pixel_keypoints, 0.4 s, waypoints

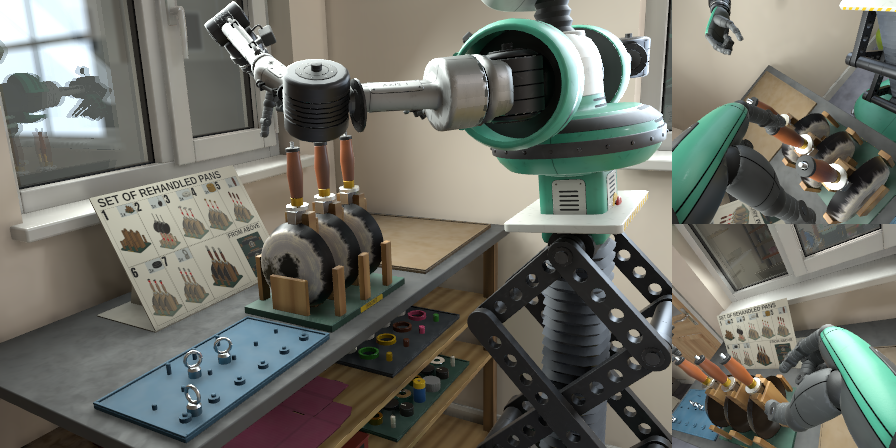R 193 -271 1450, -47 67 -58, -82 -10 56, 21, tips 14 22 125, 15 72 126, 6 43 74, -10 40 66, -22 39 59. L -89 -188 1189, 6 96 27, -79 21 -57, 96, tips 15 11 123, 23 -103 125, 6 -105 125, -10 -40 66, -22 -39 60. Base. Camera 490, -6 -97 -25

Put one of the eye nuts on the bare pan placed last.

R598289500t500500500i500500500m500500500r500500500l500501500 L443261485430361489467353483t500482501i501510500m500515500r500500500l500500500 B500500500
